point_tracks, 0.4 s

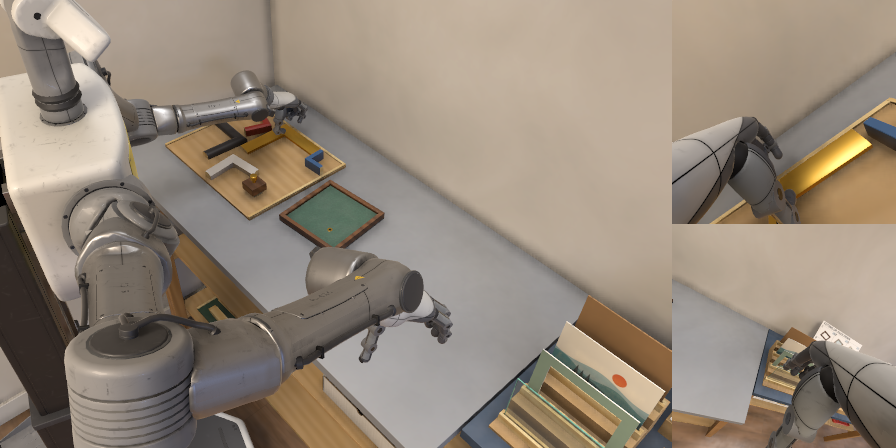R 97 177 997, -2 72 69, 91 -28 31, 104, tips 9 -10 133, 25 112 135, 6 113 135, -11 113 131. L -134 -295 1961, 10 64 76, -74 56 -38, 30, tips 14 -19 122, 16 -82 123, 7 -47 81, -10 -43 71. Base. Camera 1194, 1 -72 -69
0: (404.6, 286.3, 0.914)
1: (361.8, 350.5, 0.978)
2: (432.0, 324.0, 1.017)
3: (0.009, -0.010, 0.133)
4: (0.025, 0.112, 0.135)
5: (0.006, 0.113, 0.135)
6: (-0.011, 0.113, 0.131)
10: (284.7, 94.9, 1.870)
11: (284.7, 130.4, 1.952)
12: (297.2, 122.2, 1.970)
13: (0.014, -0.019, 0.122)
14: (0.016, -0.082, 0.123)
15: (0.007, -0.047, 0.081)
16: (-0.010, -0.043, 0.071)
base: (0.000, 0.000, 0.000)

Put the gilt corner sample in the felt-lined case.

0: (404.7, 286.2, 0.915)
1: (361.8, 350.5, 0.978)
2: (432.0, 324.0, 1.017)
5: (0.007, 0.113, 0.135)
10: (285.5, 103.2, 1.891)
11: (285.6, 137.7, 1.973)
12: (298.0, 129.4, 1.992)
13: (0.014, -0.018, 0.122)
14: (0.016, -0.083, 0.122)
15: (0.007, -0.047, 0.080)
